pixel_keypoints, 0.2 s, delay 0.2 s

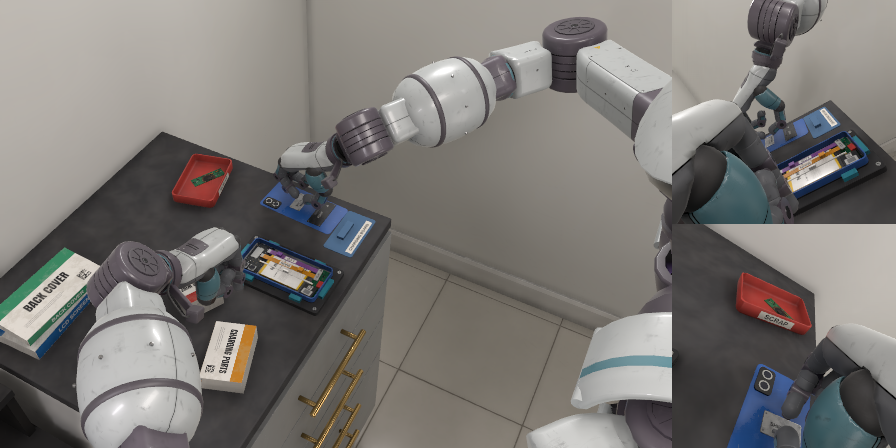R -69 -51 1411, -6 65 76, -80 -48 35, 1, tips 24 42 133, 27 73 135, 9 54 92. L -172 100 1175, 21 50 84, -43 82 -38, 0, tips 30 -55 100, 26 -59 153, 8 -54 93. Base. Camera 1911, 0 -68 -73

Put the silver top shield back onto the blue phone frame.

R467400502470469501460458502t500499501i499502501m500500501 L373537500t500500500i499500500m501500500 B500500500
